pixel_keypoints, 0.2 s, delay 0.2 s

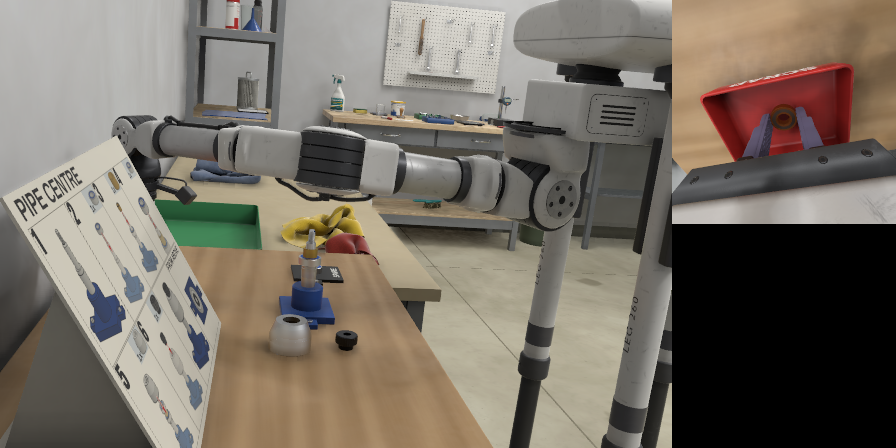R -339 73 1190, -8 97 23, 15 24 -96, 34. Base. Camera 386, 8 -97 -23

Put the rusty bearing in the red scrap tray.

R302461500303555505298573495
